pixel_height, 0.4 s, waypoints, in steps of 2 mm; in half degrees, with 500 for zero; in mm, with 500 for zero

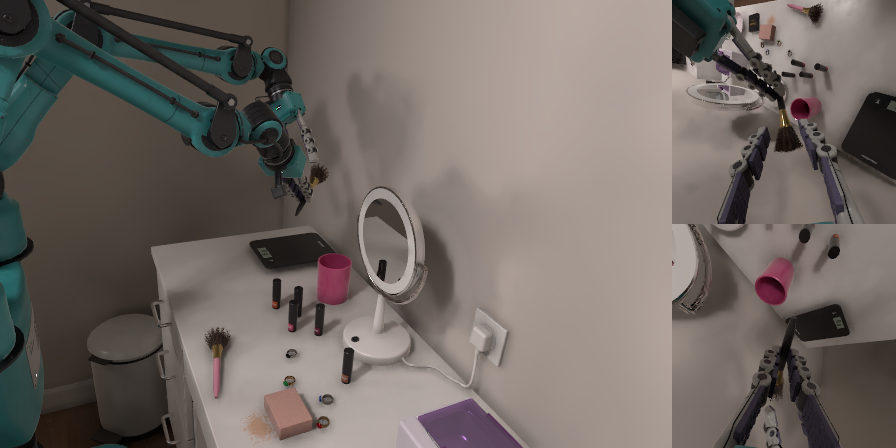R -46 420 1081, 30 75 59, -94 12 32, 12. L -51 367 1173, 38 77 -51, -67 61 41, 44. Camera 1457, 3 41 91, 100 -7 0

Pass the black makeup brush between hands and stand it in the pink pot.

R302193518500500500488 L310180524500499500500
